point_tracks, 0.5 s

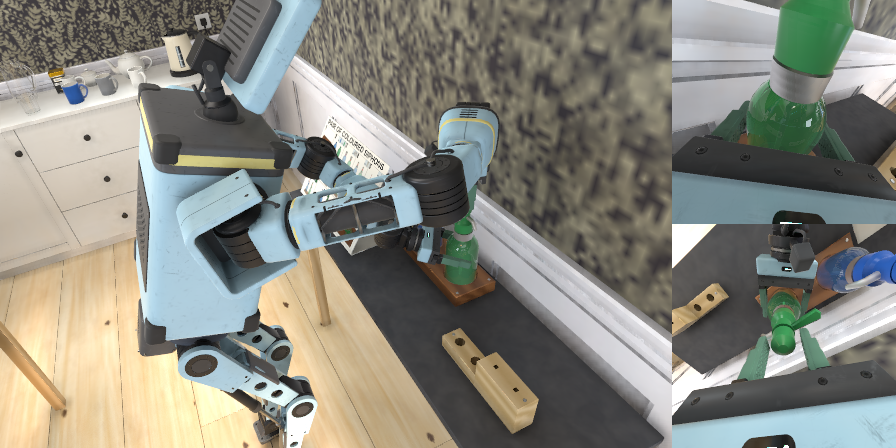R 312 -60 1110, 11 79 60, -9 -60 80, 44. L 340 72 1209, 97 24 -7, -21 63 -75, 84. Base. Camera 941, -11 -79 -61
0: (468.1, 153.9, 1.038)
1: (469.1, 205.3, 1.085)
2: (460.8, 190.7, 1.136)
10: (419.9, 239.4, 1.217)
11: (464.9, 264.3, 1.170)
12: (464.8, 237.6, 1.247)
base: (0.000, 0.000, 0.000)

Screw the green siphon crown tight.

0: (468.3, 154.0, 1.038)
1: (467.2, 200.3, 1.102)
2: (462.9, 195.7, 1.118)
10: (419.8, 239.7, 1.216)
11: (464.8, 263.3, 1.172)
12: (464.8, 239.2, 1.243)
